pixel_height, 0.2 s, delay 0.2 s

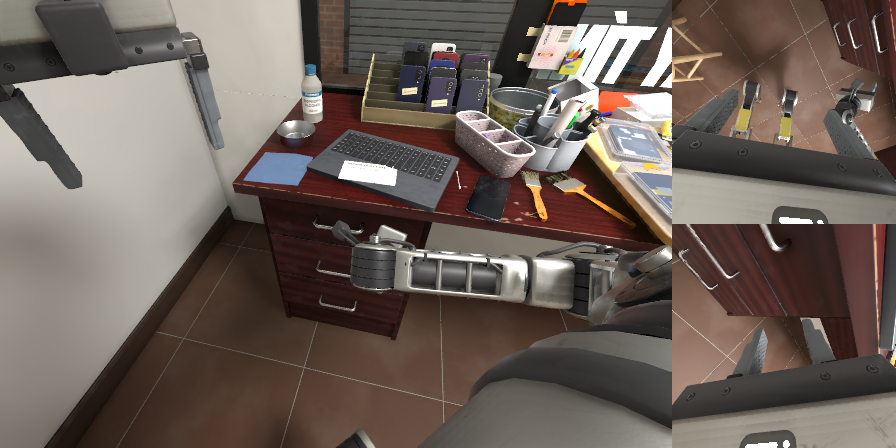R 109 474 402, 27 68 69, 38 -73 57, 46. L -172 138 239, 0 100 0, 85 0 53, 110. Camera 579, 0 69 72, 100 0 0

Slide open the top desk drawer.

R351244091524483483497 L146150441
